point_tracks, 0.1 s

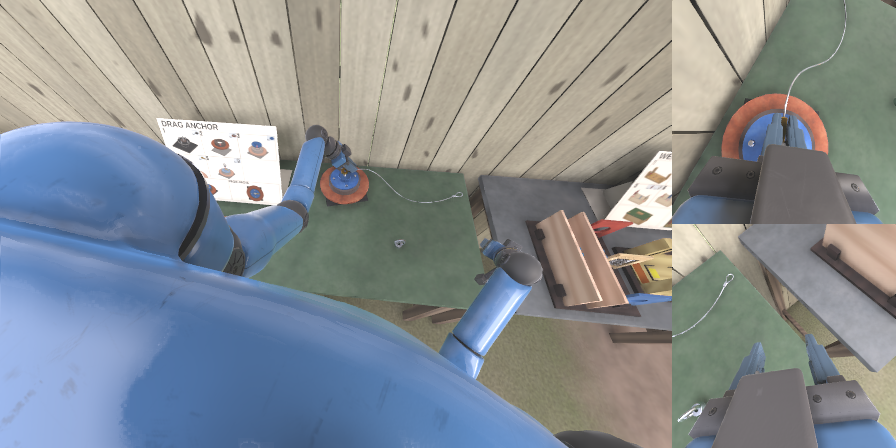R 512 80 721, 39 -10 92, 80 53 -28, 59. L 69 -233 924, 60 27 75, 17 87 -46, 10. Base. Camera 831, 0 -47 -88
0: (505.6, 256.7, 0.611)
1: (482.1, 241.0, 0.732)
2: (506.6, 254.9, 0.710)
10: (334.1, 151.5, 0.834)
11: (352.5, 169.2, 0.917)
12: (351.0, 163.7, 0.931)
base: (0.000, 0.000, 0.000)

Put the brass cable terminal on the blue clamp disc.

0: (505.6, 256.8, 0.611)
1: (482.1, 241.1, 0.732)
2: (506.6, 255.0, 0.709)
10: (333.8, 151.8, 0.837)
11: (352.0, 168.5, 0.922)
12: (351.0, 164.8, 0.931)
